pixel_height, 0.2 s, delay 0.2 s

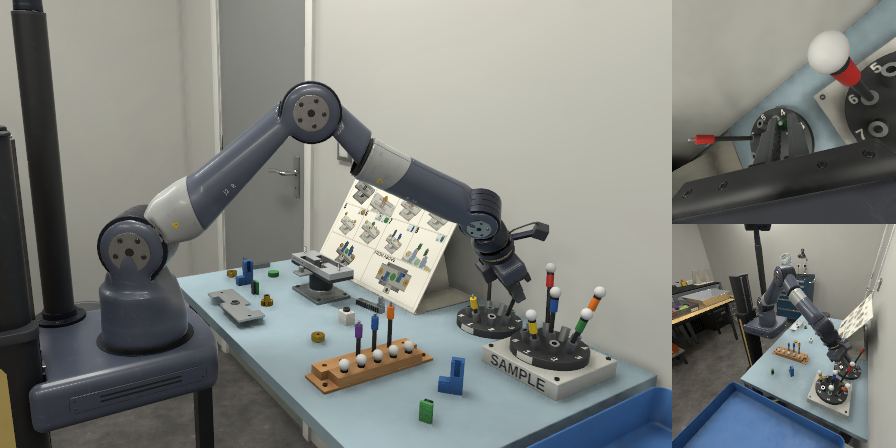R 359 388 1038, 48 79 39, 26 30 -92, 12. Base. Camera 480, 0 24 97, 100 -2 0

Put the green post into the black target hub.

R513297080500500500489 B500500500
